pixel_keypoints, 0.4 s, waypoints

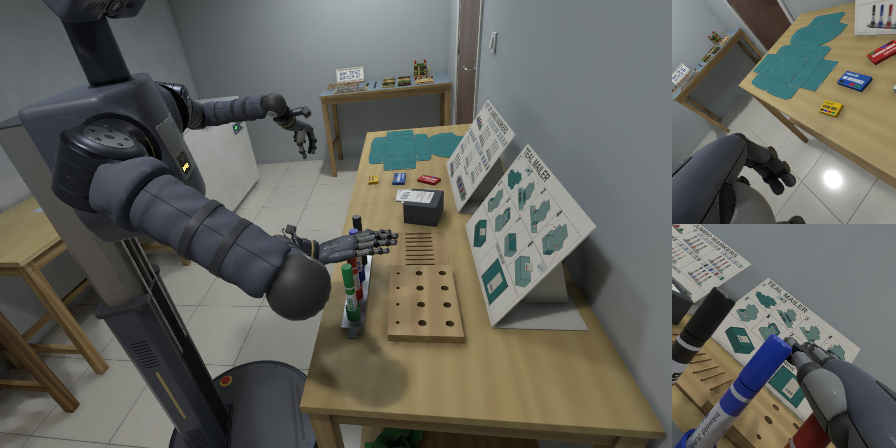R 73 102 892, 66 59 47, 74 -64 -23, 30, tips 56 104 75, 27 144 97, 5 153 102, -17 145 97, -40 123 85. L -100 -254 1275, 14 84 52, -48 52 -71, 28, tips 15 -25 124, 23 -68 126, 6 -68 125, -10 -40 66, -22 -39 60. Base. Camera 657, -13 -85 -52

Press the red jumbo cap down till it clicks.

R498525504523573503536558505t500500500i500500501m500500500r500500500l500499501 L466342500470395503475389497t500500500i500500500m500501500r500500500l500500500 B500500500
